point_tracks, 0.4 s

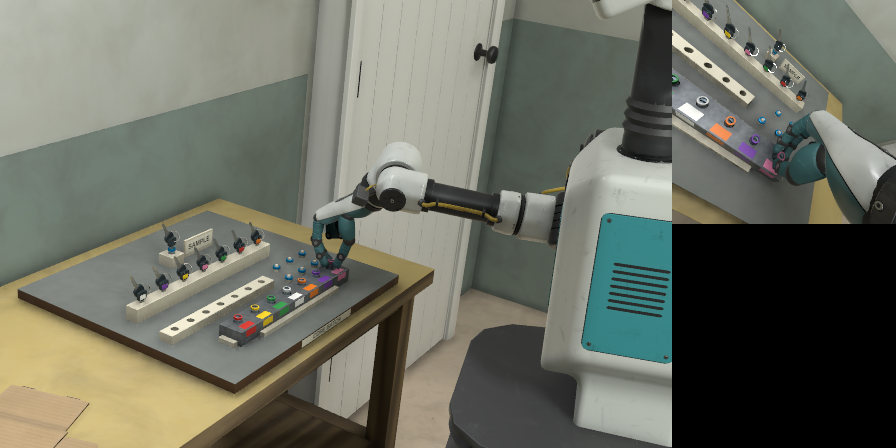R -8 63 1731, -8 92 38, -87 -25 42, 6, tips 15 35 124, 24 56 125, 6 57 125, -10 42 60, -22 40 55. Base. Camera 773, 9 -92 -38
0: (336.2, 196.0, 1.686)
1: (336.9, 260.2, 1.726)
2: (324.1, 256.3, 1.737)
3: (0.015, 0.035, 0.124)
4: (0.024, 0.056, 0.125)
5: (0.006, 0.057, 0.125)
6: (-0.010, 0.042, 0.060)
7: (-0.022, 0.040, 0.055)
base: (0.000, 0.000, 0.000)

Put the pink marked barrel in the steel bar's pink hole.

0: (336.0, 197.5, 1.687)
1: (335.2, 261.2, 1.728)
2: (325.5, 258.2, 1.736)
3: (0.015, 0.038, 0.123)
4: (0.023, 0.054, 0.125)
5: (0.006, 0.055, 0.124)
7: (-0.021, 0.040, 0.055)
